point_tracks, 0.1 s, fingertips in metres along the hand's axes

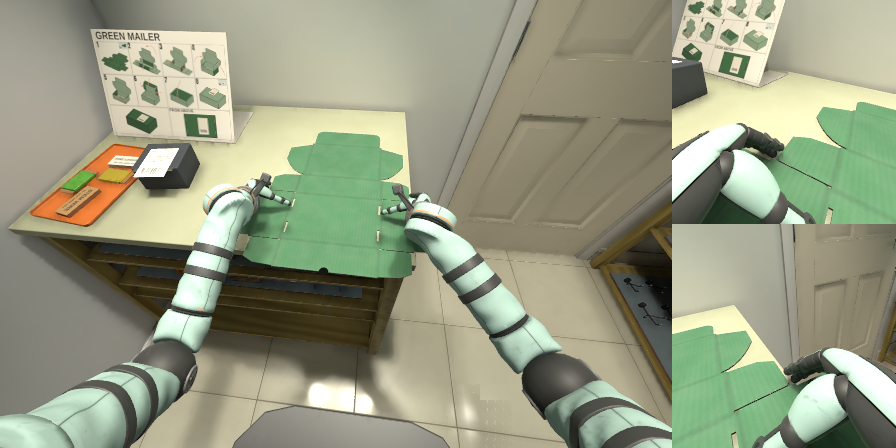R 158 -49 692, -48 -2 88, 81 -40 43, 81, tips 13 -10 103, 18 89 104, 3 90 105. L -154 -79 724, 62 8 78, 64 53 -56, 81, tips 13 10 103, 18 -89 104, 4 -91 105. Base. Head 7 43. Camera 1351, -2 -63 -78
0: (437.1, 200.9, 0.587)
1: (383.6, 211.0, 0.671)
2: (412.5, 196.0, 0.714)
3 thumb: (0.013, -0.010, 0.103)
4 index: (0.018, 0.089, 0.104)
5 middle: (0.003, 0.090, 0.105)
10: (234.2, 183.7, 0.630)
11: (286.3, 201.8, 0.696)
12: (266.1, 183.7, 0.752)
13 thumb: (0.013, 0.010, 0.103)
14 index: (0.018, -0.089, 0.104)
15 middle: (0.004, -0.091, 0.105)
base: (0.000, 0.000, 0.000)
head: (0.120, 0.751)

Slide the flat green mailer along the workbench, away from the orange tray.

0: (445.0, 206.0, 0.577)
1: (389.7, 215.6, 0.661)
2: (418.5, 200.0, 0.704)
10: (238.4, 188.7, 0.619)
11: (291.0, 206.7, 0.685)
12: (270.3, 188.0, 0.741)
15 middle: (0.002, -0.089, 0.106)
